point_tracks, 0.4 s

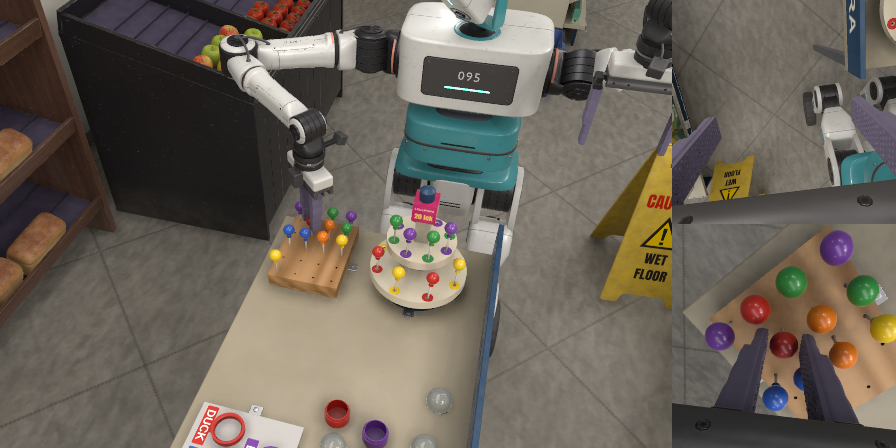R -57 -9 1436, 0 73 68, 49 59 -64, 31. L 531 -153 1148, 0 73 68, -97 -17 19, 128. Base. Camera 1027, 0 -73 -68
0: (309.1, 178.7, 1.354)
1: (305.6, 212.6, 1.453)
2: (315.9, 225.6, 1.420)
10: (643.1, 83.5, 1.066)
11: (579.7, 134.9, 1.161)
12: (663.6, 146.6, 1.134)
base: (0.000, 0.000, 0.000)

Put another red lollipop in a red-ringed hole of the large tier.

0: (309.0, 177.6, 1.352)
1: (306.5, 212.9, 1.447)
2: (314.8, 223.3, 1.421)
